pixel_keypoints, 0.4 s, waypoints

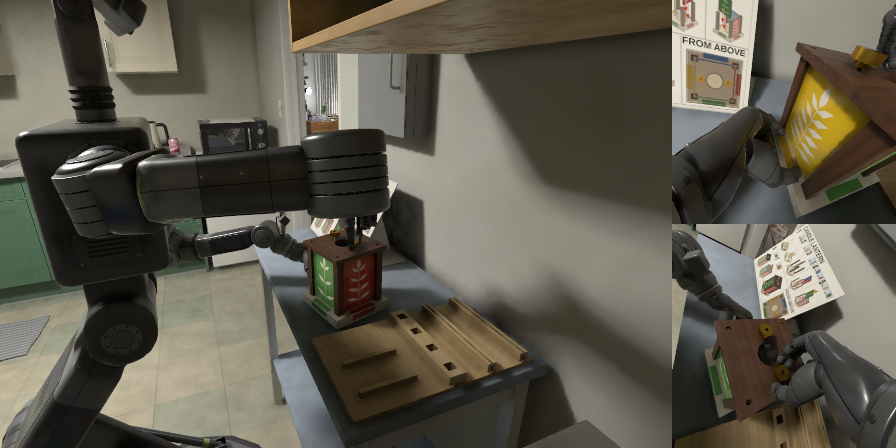R 41 41 885, 3 94 33, 23 -33 91, 31, tips 15 24 124, 24 70 125, 7 70 126, -10 41 62, -21 39 56. L -19 155 1032, 45 81 -37, -82 22 -52, 37, tips 17 -11 124, 16 -83 126, 6 -44 73, -10 -40 65, -21 -39 58. Base. Camera 540, -2 -94 -35

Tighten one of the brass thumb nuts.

R516450501522530499511518503t500500500i500500500m500500500r500499504l500500504 L474530500483590498502580503t498502500i499499500m500500499r500500500l500500500 B500500500
